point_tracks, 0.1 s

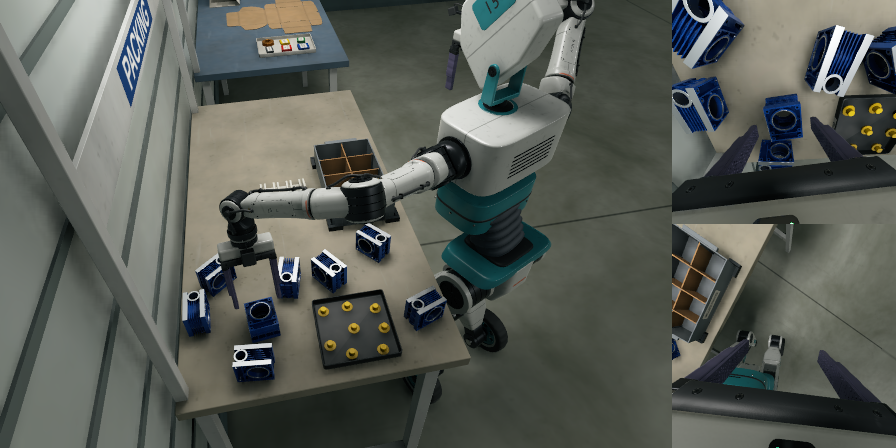R 419 -472 1491, 1 71 70, 81 -42 41, 128. L -200 186 1161, 10 88 47, 95 -22 21, 97. Base. Camera 1038, -1 -72 -70
0: (470.7, 41.5, 1.407)
1: (447.3, 84.7, 1.460)
2: (479.0, 71.7, 1.521)
10: (247.3, 256.6, 1.105)
11: (278.7, 290.7, 1.173)
12: (233.2, 302.3, 1.149)
base: (0.000, 0.000, 0.000)

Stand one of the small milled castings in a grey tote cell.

0: (470.6, 41.5, 1.407)
1: (447.3, 84.7, 1.460)
2: (478.9, 71.7, 1.521)
10: (245.8, 252.7, 1.129)
11: (278.1, 289.5, 1.181)
12: (232.9, 301.1, 1.157)
